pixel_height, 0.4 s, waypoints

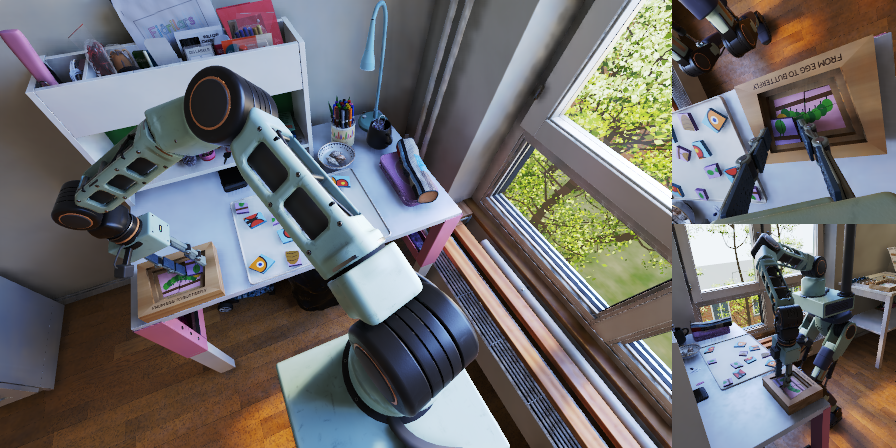R -376 672 346, 24 97 9, -91 26 -32, 48. Base. Head -22 55. Camera 728, 0 82 57, 100 0 0

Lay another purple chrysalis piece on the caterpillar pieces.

R188263056
